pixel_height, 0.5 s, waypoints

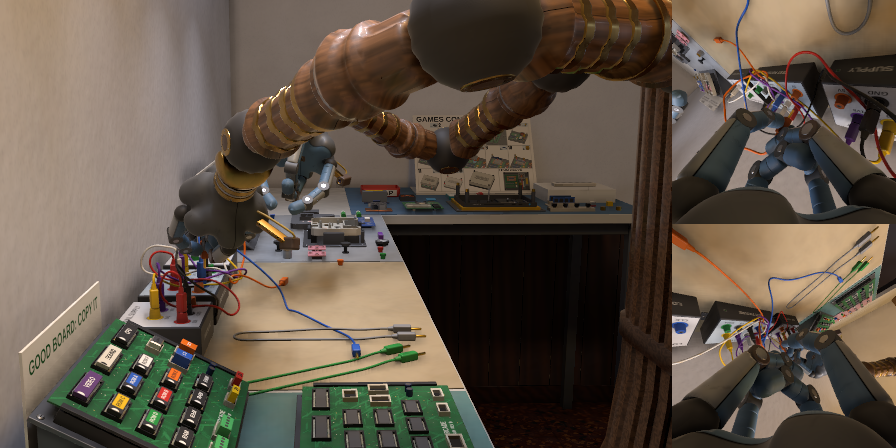R -91 209 1343, -24 65 -72, 2 -74 -67, 0, tips 0 22 145, 20 0 179, 0 -23 104, -19 0 179. L -203 254 1177, -35 64 69, 25 77 -59, 0, tips 0 -20 147, 13 0 176, 0 24 106, -13 0 175. Base. Camera 383, 0 18 98, 100 0 0

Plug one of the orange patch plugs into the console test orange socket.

R275205169497494496500t500504494i500500500m500499504r500500500 L204247129t500494493i481500488m500501507r518500488 B500501500
